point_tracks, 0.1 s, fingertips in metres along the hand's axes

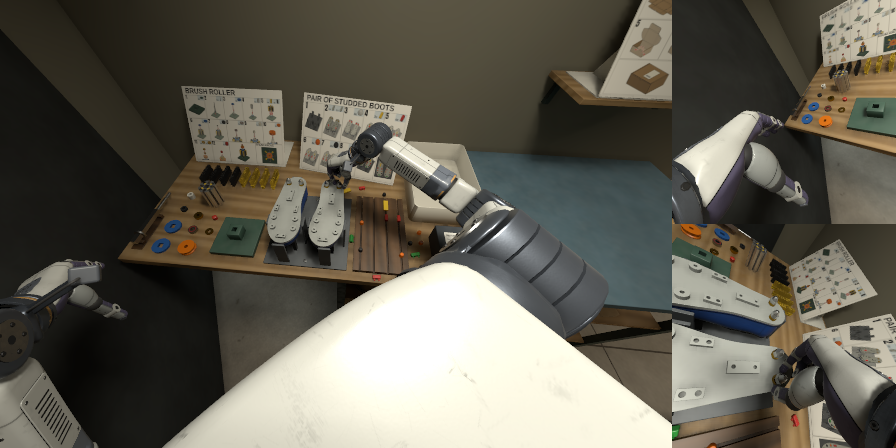R 11 -139 766, 3 59 81, -82 -45 35, 11, tips 15 28 125, 16 65 126, 7 44 73, -10 40 65, -21 39 59. L -437 126 426, -4 41 91, 69 67 -27, 96, tips 15 12 123, 21 -106 124, 4 -106 125, -13 -107 122, -28 -104 102. Base. Head -40 54. Camera 673, 0 -58 -81
0: (337.5, 153.0, 0.669)
1: (341.9, 184.2, 0.761)
2: (334.4, 180.7, 0.772)
3 thumb: (0.015, 0.028, 0.125)
4 index: (0.016, 0.065, 0.126)
5 middle: (0.007, 0.044, 0.073)
6 ring: (-0.010, 0.040, 0.065)
7 little: (-0.021, 0.039, 0.059)
10: (30.1, 277.7, 0.317)
11: (118.8, 313.1, 0.411)
12: (93.4, 267.2, 0.442)
13 thumb: (0.015, 0.012, 0.123)
14 index: (0.021, -0.106, 0.124)
15 middle: (0.004, -0.106, 0.125)
16 ring: (-0.013, -0.107, 0.122)
17 little: (-0.028, -0.104, 0.102)
base: (0.000, 0.000, 0.000)
head: (-0.689, 0.948)

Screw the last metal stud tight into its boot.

0: (338.1, 152.4, 0.668)
1: (342.6, 182.2, 0.764)
2: (333.5, 181.5, 0.766)
4 index: (0.015, 0.065, 0.126)
5 middle: (0.006, 0.044, 0.074)
6 ring: (-0.010, 0.040, 0.066)
10: (30.3, 277.5, 0.317)
11: (118.8, 313.0, 0.411)
12: (93.4, 267.1, 0.442)
